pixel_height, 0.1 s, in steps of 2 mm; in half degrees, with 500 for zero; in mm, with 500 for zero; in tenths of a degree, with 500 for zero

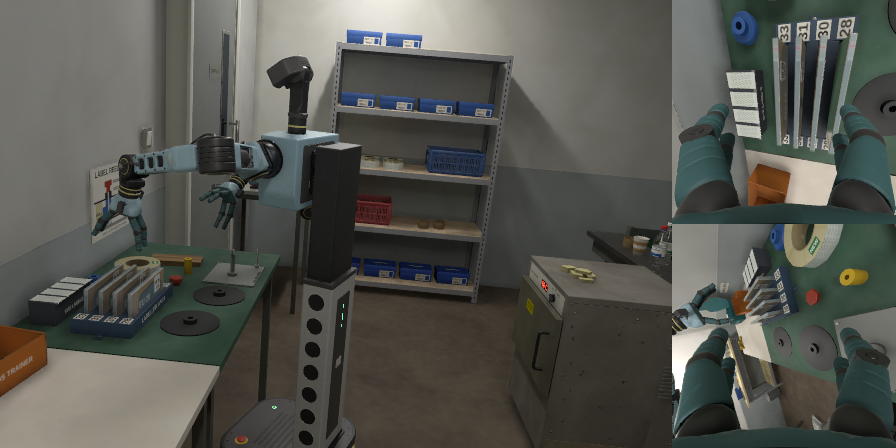R -394 479 1911, -39 58 -72, 28 82 51, 112, tips 19 -66 132, 19 67 131, -19 66 131, -19 -66 131. L -585 482 1545, -24 97 10, 97 25 -8, 112, tips 19 66 131, 19 -66 131, -19 -66 131, -19 66 131. Base. Camera 1533, 2 25 97, 100 -8 0

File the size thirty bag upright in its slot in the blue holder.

done
